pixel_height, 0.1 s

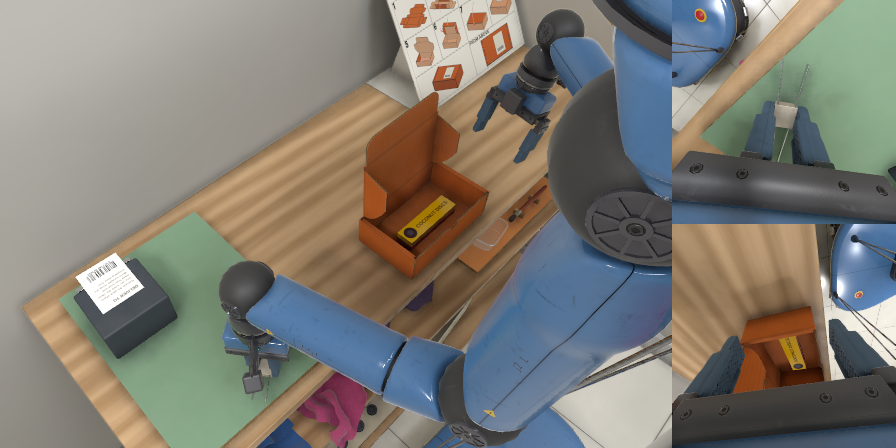R 308 749 812, -26 96 -12, 63 7 -78, 94. L -124 846 395, 0 100 0, -99 0 14, 23. Base. Camera 890, -1 78 63, 100 1 0

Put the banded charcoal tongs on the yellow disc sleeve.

R500139141500500500500 L267358080500500500497
